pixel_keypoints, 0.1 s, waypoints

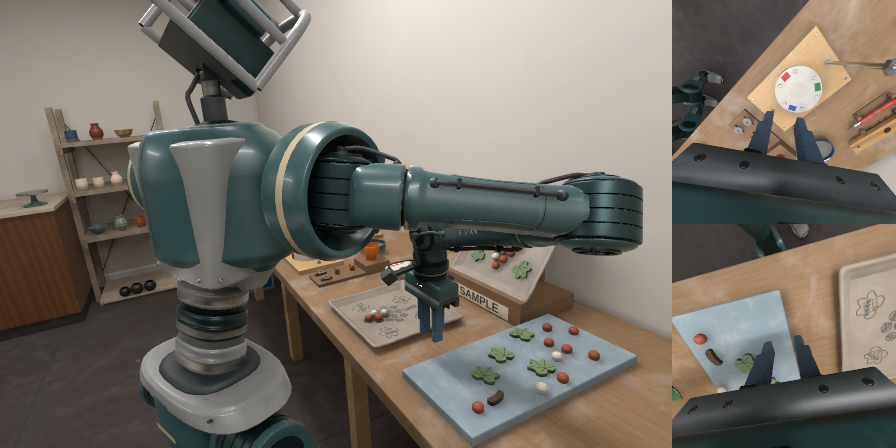R 191 214 796, 8 96 28, -41 -22 88, 29. L -134 -67 1404, 9 96 27, 52 -28 80, 30. Base. Camera 528, -8 -96 -27

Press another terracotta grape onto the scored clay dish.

R604586456612682455596663458 L457420500 B500500500
